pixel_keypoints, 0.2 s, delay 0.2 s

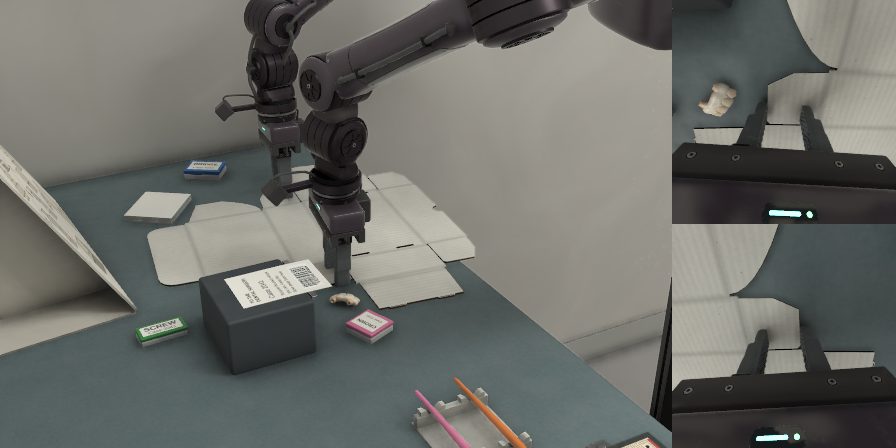R -91 -63 1467, 6 93 37, -29 -34 89, 35. L 1 63 1210, 1 85 53, -30 -50 81, 37. Base. Camera 614, -3 -89 -45

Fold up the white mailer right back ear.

R437342503446450503440438500 L500453495490534510510591483 B500500500
